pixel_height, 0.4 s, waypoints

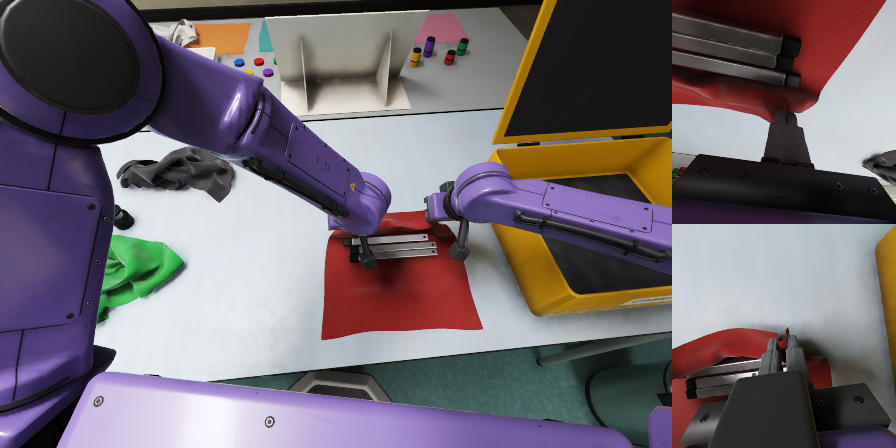R 218 542 372, -4 90 43, 100 0 9, 11. L 28 542 354, -4 90 44, -100 0 -9, 2. Base. Head 6 57. Camera 614, 0 84 54, 100 0 0

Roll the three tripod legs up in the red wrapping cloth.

R441220075514500502494 L343227076513500502499 B500500500 E499499
